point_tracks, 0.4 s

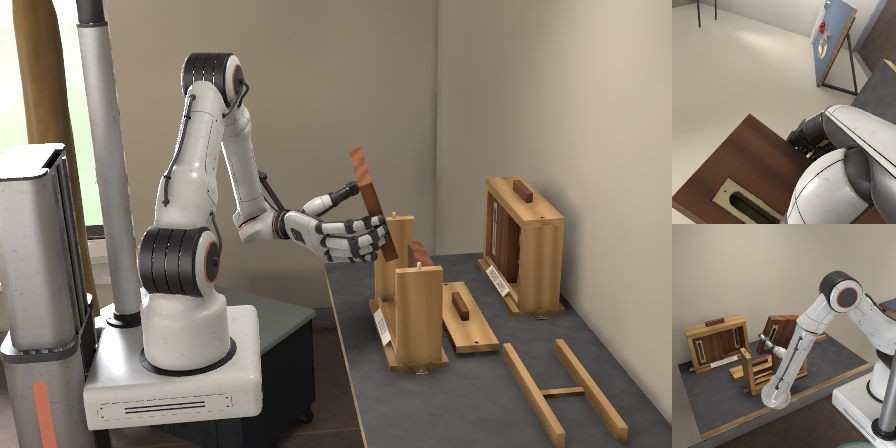R 71 -37 1752, 94 -34 -7, 12 51 -85, 136, tips 30 -19 174, 30 139 177, 5 137 176, -19 135 174, -40 153 142. Base. Camera 880, -3 -94 -35
0: (314.9, 224.7, 1.760)
1: (363.9, 187.0, 1.818)
2: (375.7, 224.7, 1.686)
3: (0.030, -0.019, 0.174)
4: (0.030, 0.139, 0.177)
5: (0.005, 0.137, 0.176)
6: (-0.019, 0.135, 0.174)
7: (-0.040, 0.153, 0.142)
base: (0.000, 0.000, 0.000)

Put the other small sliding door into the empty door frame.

0: (324.0, 263.9, 1.795)
1: (373.8, 237.6, 1.864)
2: (384.0, 260.3, 1.731)
3: (0.027, 0.019, 0.180)
4: (0.031, 0.123, 0.179)
5: (0.005, 0.122, 0.176)
6: (-0.018, 0.121, 0.174)
7: (-0.040, 0.152, 0.142)
